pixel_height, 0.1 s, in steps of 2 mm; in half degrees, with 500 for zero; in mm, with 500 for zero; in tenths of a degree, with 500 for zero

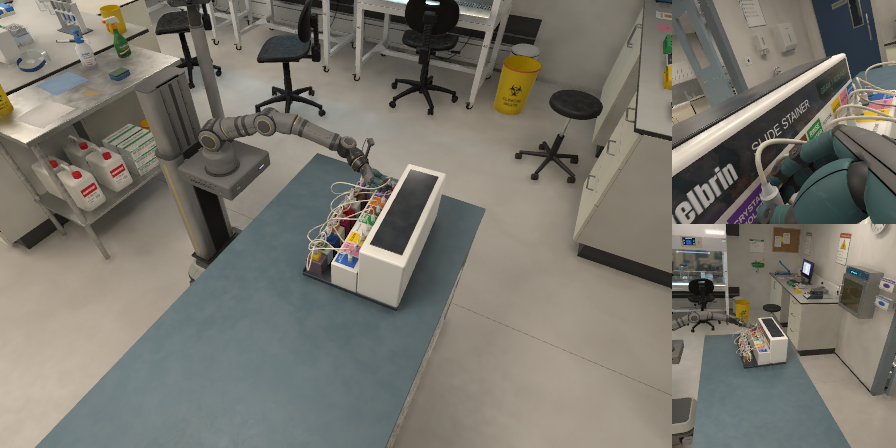R 179 950 1092, 88 41 -23, -23 -4 -97, 8, tips 13 28 104, 21 48 105, 6 49 105. Base. Camera 1977, -1 72 69, 100 1 0

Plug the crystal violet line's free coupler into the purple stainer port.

R387185512500500500492t501515495i498492497m498492496 B500500500
